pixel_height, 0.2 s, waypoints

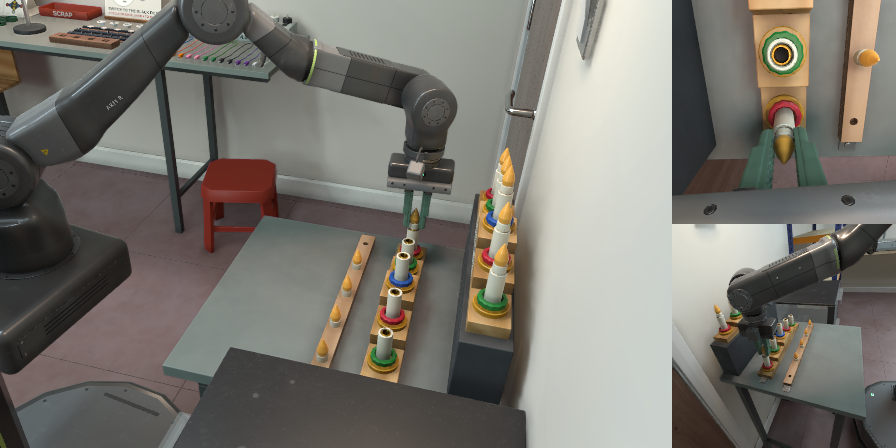R 165 580 916, 0 100 0, -98 0 19, 17. Base. Camera 680, 2 54 84, 100 -4 0

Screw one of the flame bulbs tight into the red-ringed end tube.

R414219100501555500496 B500500500
